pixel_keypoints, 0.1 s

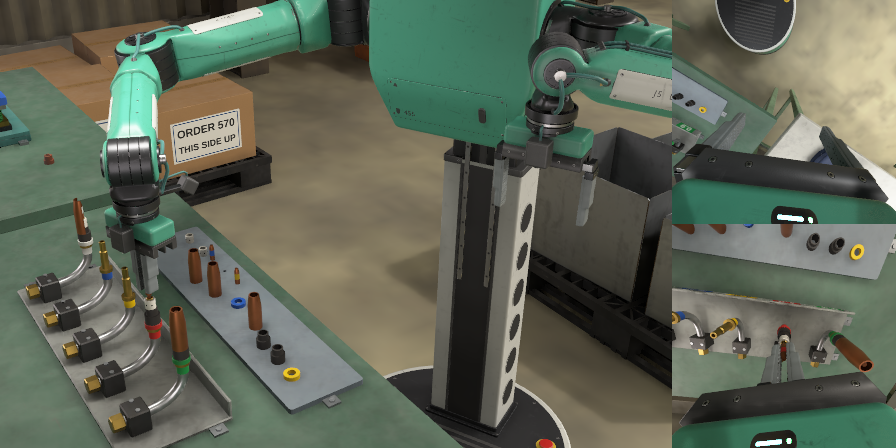R -297 93 1345, 1 88 47, 78 29 -56, 9. L 291 -26 1217, 1 88 47, 85 24 -46, 110. Base. Camera 884, -1 -88 -47

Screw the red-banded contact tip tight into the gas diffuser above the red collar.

R303488500308585499317592502 L711354500 B500500500
